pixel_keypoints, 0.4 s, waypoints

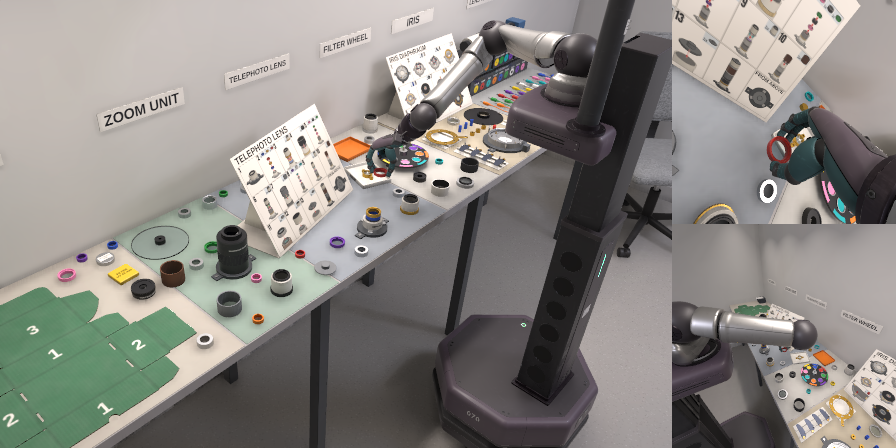R 139 -167 1940, -3 82 57, -85 -32 42, 37, tips 15 20 124, 24 72 125, 7 72 125, -10 42 56, -22 41 51. Base. Camera 1056, 3 -82 -57

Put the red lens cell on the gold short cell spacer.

R542393436546449443533446434t501515497i499491498m500492498r500500500l501499501 B500500500
